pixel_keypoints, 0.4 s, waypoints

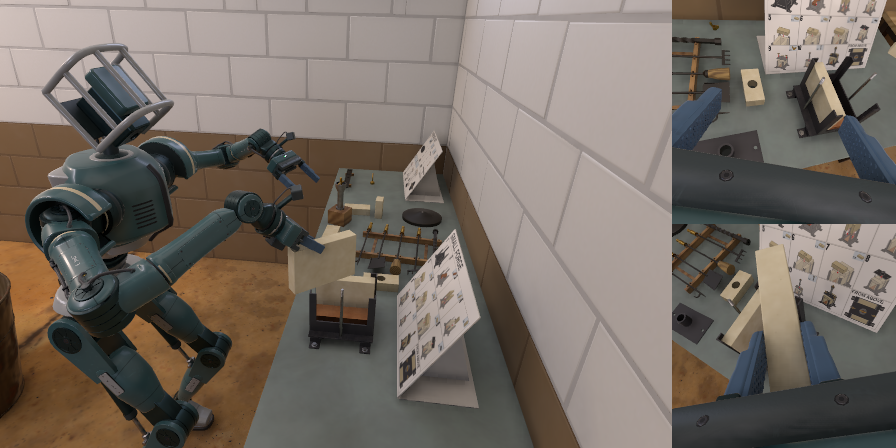R -51 47 987, 64 39 66, 54 38 -75, 32. L -95 -127 1350, 73 68 -11, -47 38 -80, 110. Base. Camera 826, 2 -90 -44

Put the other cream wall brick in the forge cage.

R439497499475525487479530512 L443401500458448500480430500 B496570454
